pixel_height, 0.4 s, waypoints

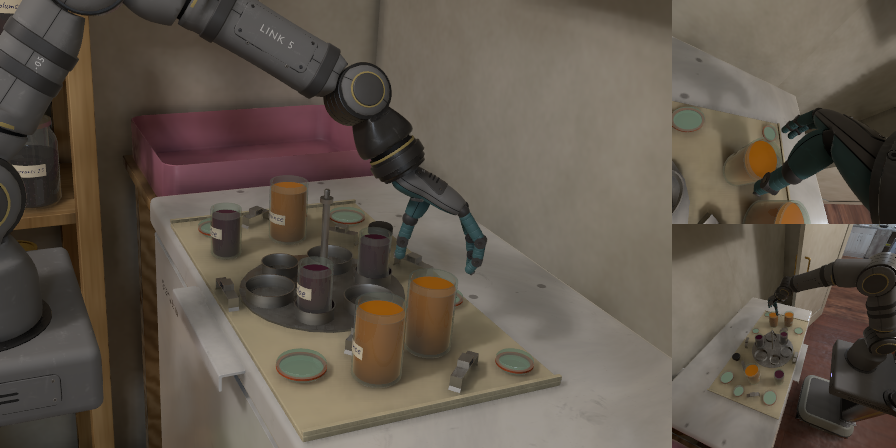R 141 428 935, 0 100 0, 96 0 -27, 73, tips 12 -4 105, 18 82 106, 3 82 106. Base. Camera 562, 2 39 92, 100 -5 0

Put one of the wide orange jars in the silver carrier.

R433291086500500500500t500500500i500500500m500500500 B500500500
